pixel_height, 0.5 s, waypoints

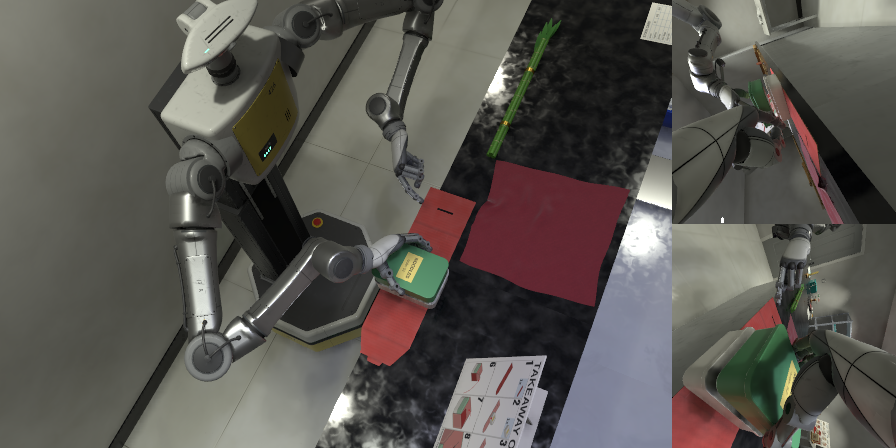R -45 1361 557, 57 77 -29, 49 -4 87, 104, tips 9 -13 130, 26 114 133, 7 105 136, -10 109 132. L 25 1396 827, 84 31 -44, 45 3 89, 0, tips 27 -85 102, 31 -119 131, 5 -44 70, -11 -40 64. Base. Camera 1451, -15 88 45, 99 17 0

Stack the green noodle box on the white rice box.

R410268089499499499487t492510500i499493502m499488499r501494501 L431177055500500500500t500500500i500499500m500500500r500500501 B500500500
